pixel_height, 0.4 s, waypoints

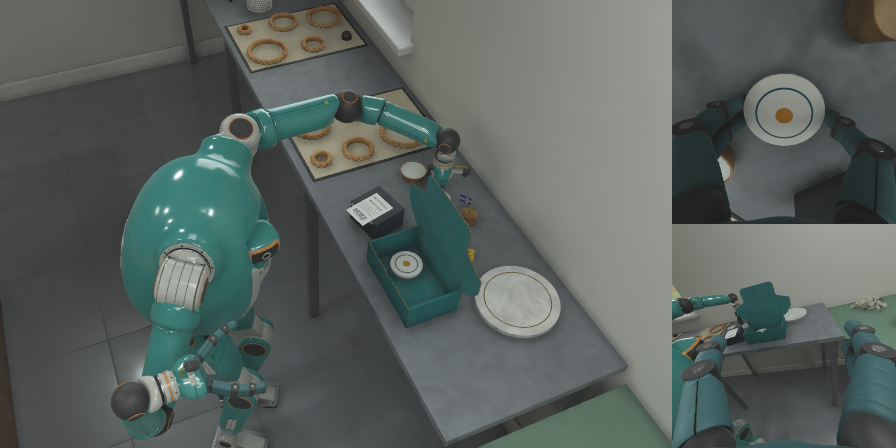R -170 1236 725, 87 11 48, 45 19 -87, 126, tips 0 -75 146, 12 74 147, -12 74 147. L 331 1532 1459, 0 100 1, -12 1 -99, 88, tips 0 54 146, 12 -51 147, -12 -51 147. Base. Camera 1548, 1 75 66, 100 -1 0

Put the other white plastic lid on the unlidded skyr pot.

R243356312 L436192035499499500484t500498500i500503500m500503500
